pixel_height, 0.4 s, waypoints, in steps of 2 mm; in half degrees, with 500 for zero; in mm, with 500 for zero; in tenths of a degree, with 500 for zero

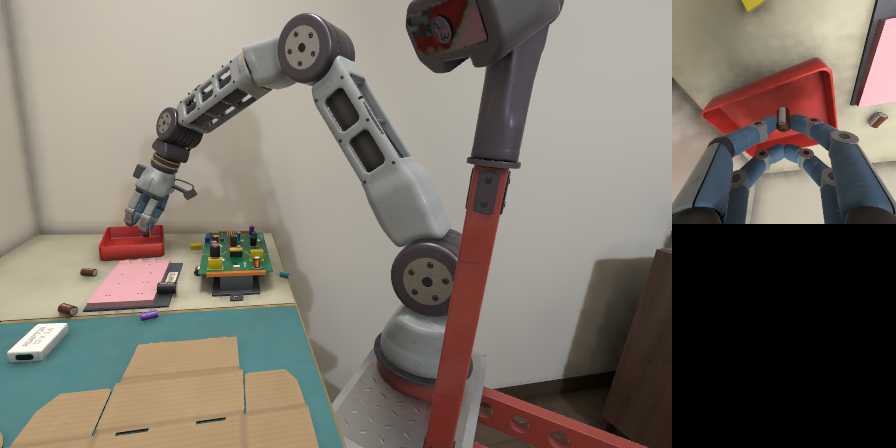R -452 264 830, -40 91 -5, 10 -1 -100, 10, tips 18 -13 146, 18 13 146, -18 5 144, -18 -5 144. Base. Camera 1129, 2 26 96, 100 -8 0

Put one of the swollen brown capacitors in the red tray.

R139231422500500500490t500518492i500478489m500482490r500518490 B500500500
